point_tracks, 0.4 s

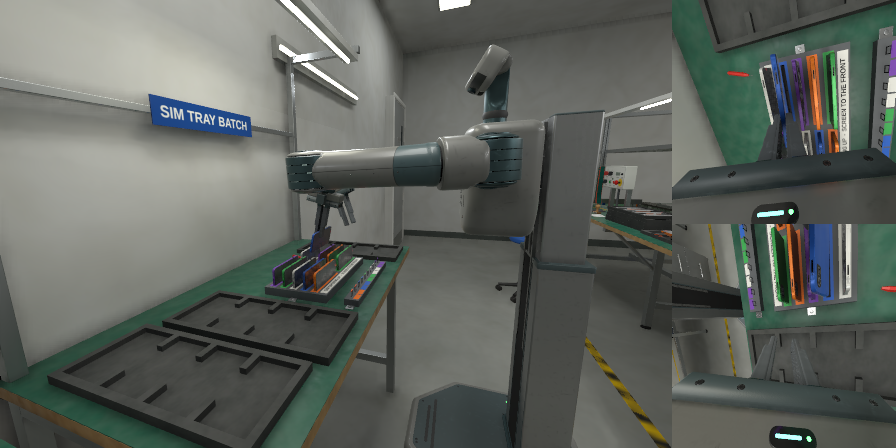R 59 -10 1295, 32 94 -11, -73 31 61, 26. L -64 36 1143, -18 95 27, 90 27 -34, 8. Base. Camera 1193, -2 -98 -19
0: (339.7, 194.8, 1.307)
1: (352.6, 218.9, 1.281)
2: (344.6, 222.3, 1.309)
10: (323.4, 202.2, 1.111)
11: (321.4, 233.5, 1.139)
12: (314.9, 231.4, 1.148)
base: (0.000, 0.000, 0.000)

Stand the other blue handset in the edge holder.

0: (365.2, 198.9, 1.285)
1: (369.8, 226.5, 1.299)
2: (362.5, 226.3, 1.311)
10: (321.9, 215.8, 1.119)
11: (319.7, 246.5, 1.146)
12: (314.9, 245.1, 1.152)
